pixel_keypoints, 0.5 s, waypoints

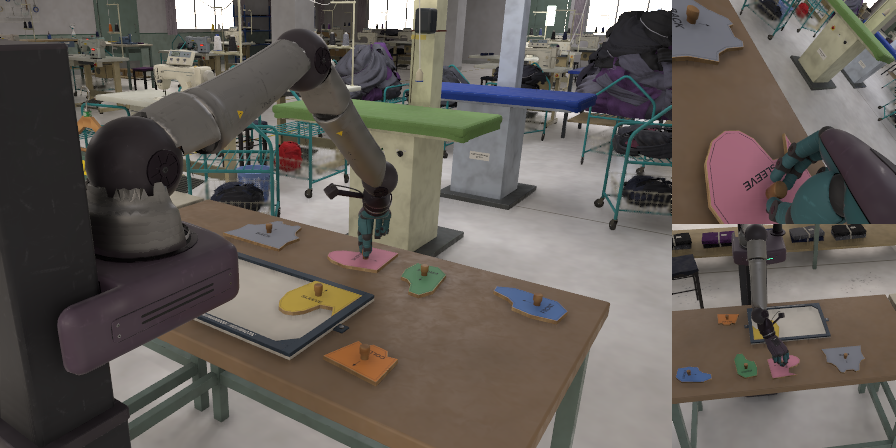R 72 61 1391, -2 94 33, 0 -33 94, 14, tips 15 31 124, 24 60 126, 6 60 125, -9 40 66, -21 39 59. Base. Camera 554, 1 -94 -33

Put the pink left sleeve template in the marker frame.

R531466500529540505529536496t501515495i498492497m499493497r500500497l500500497 B500500500
